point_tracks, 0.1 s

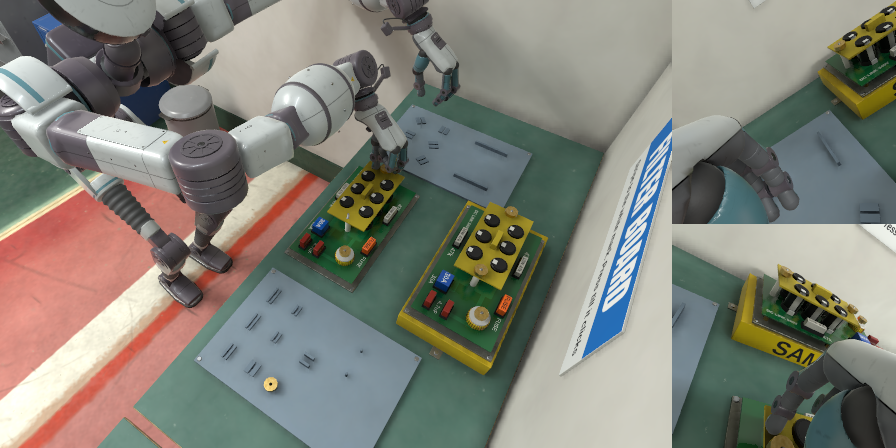R 129 -152 1133, 0 61 79, 60 63 -49, 8, tips 7 39 153, 37 80 155, 9 55 88. L 256 -352 1178, -1 59 80, -84 -44 32, 29, tips 22 -33 153, 34 -82 155, 9 -83 154. Base. Camera 1721, 2 -58 -81
0: (389.1, 128.4, 1.038)
1: (380.9, 161.5, 1.140)
2: (388.0, 167.6, 1.126)
3: (0.007, 0.039, 0.153)
4: (0.037, 0.080, 0.155)
5: (0.009, 0.055, 0.088)
10: (438.4, 52.5, 1.081)
11: (421.4, 89.7, 1.185)
12: (437.8, 96.0, 1.170)
13: (0.022, -0.033, 0.153)
14: (0.034, -0.082, 0.155)
15: (0.009, -0.083, 0.154)
base: (0.000, 0.000, 0.000)

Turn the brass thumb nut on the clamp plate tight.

0: (389.1, 128.4, 1.038)
1: (382.0, 162.4, 1.138)
2: (387.0, 166.8, 1.128)
3: (0.007, 0.050, 0.152)
4: (0.038, 0.070, 0.153)
10: (438.5, 52.5, 1.081)
11: (421.3, 89.7, 1.186)
12: (437.9, 96.0, 1.170)
15: (0.009, -0.082, 0.154)
